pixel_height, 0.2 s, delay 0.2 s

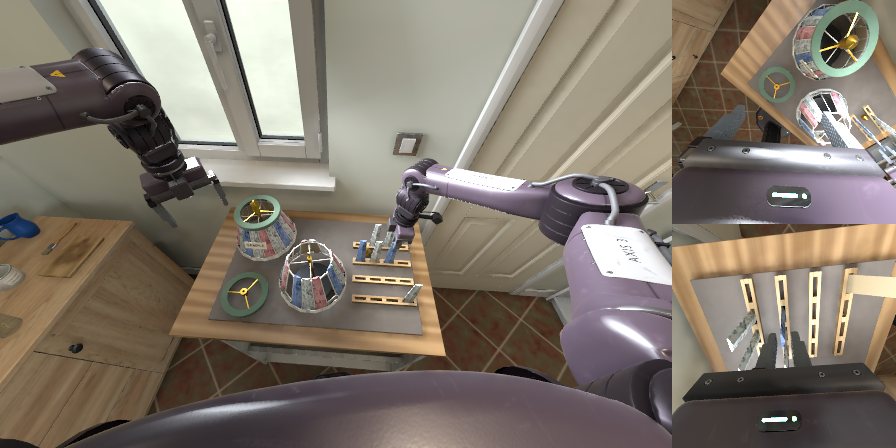R 207 638 429, 0 100 0, -7 0 -100, 20. L -332 405 365, 0 100 0, 81 0 58, 110. Base. Camera 805, 0 78 62, 100 0 0

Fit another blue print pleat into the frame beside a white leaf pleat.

R395242164500500500500 L198210400500500500500
